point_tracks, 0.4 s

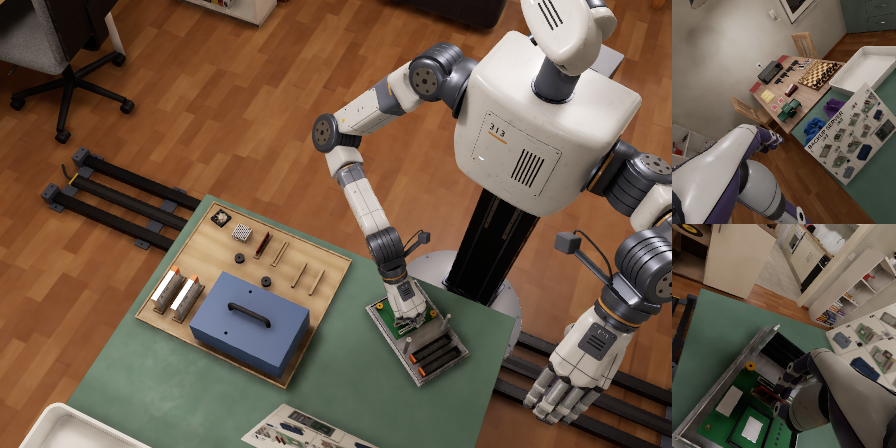R 178 221 1545, 0 53 85, 53 72 -45, 6, tips 16 35 124, 23 56 124, 9 56 125, -10 43 56, -22 42 51. L 314 214 912, -3 51 86, 62 -67 42, 96, tips 15 12 123, 21 -106 124, 4 -106 125, -13 -107 122, -28 -104 102. Base. Camera 1487, 3 -51 -86
0: (413.0, 291.8, 1.443)
1: (404.8, 309.2, 1.551)
2: (411.1, 317.6, 1.539)
3: (0.016, 0.035, 0.124)
4: (0.023, 0.056, 0.124)
5: (0.009, 0.056, 0.125)
6: (-0.010, 0.043, 0.056)
7: (-0.022, 0.042, 0.051)
10: (582.3, 342.1, 0.809)
11: (570.8, 341.3, 0.936)
12: (532.8, 402.9, 0.888)
13: (0.015, 0.012, 0.123)
14: (0.021, -0.106, 0.124)
15: (0.004, -0.106, 0.125)
16: (-0.013, -0.107, 0.122)
17: (-0.028, -0.104, 0.102)
base: (0.000, 0.000, 0.000)

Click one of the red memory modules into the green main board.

0: (413.0, 290.2, 1.446)
1: (403.9, 307.4, 1.554)
2: (412.1, 318.5, 1.538)
3: (0.015, 0.031, 0.124)
4: (0.024, 0.061, 0.125)
5: (0.007, 0.062, 0.125)
6: (-0.010, 0.040, 0.064)
7: (-0.022, 0.041, 0.057)
10: (582.2, 341.7, 0.809)
11: (570.7, 341.1, 0.936)
12: (532.6, 402.6, 0.888)
